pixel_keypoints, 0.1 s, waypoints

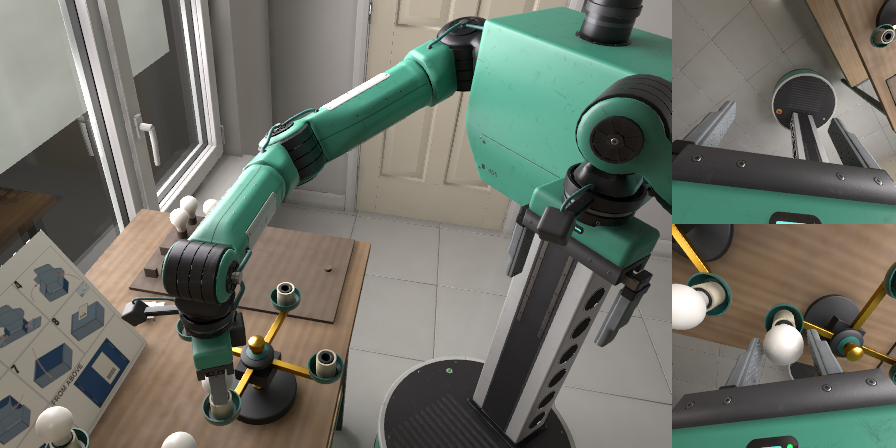R -172 225 754, -4 80 60, -27 -58 77, 53. L 244 80 569, -4 80 60, -54 -52 66, 110. Base. Camera 840, 4 -80 -60

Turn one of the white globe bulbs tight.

R372644500403742523361714479 L756476500674558500772667499 B500500500
